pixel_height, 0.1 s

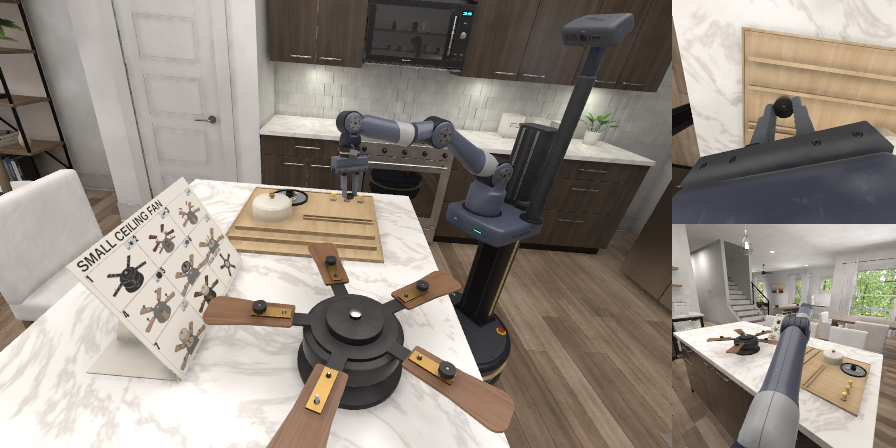R 76 430 1018, 8 98 -15, -92 2 -38, 26. Base. Camera 614, 3 47 88, 100 -7 0

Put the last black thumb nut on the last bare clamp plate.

R349192184500500500490 B529557492
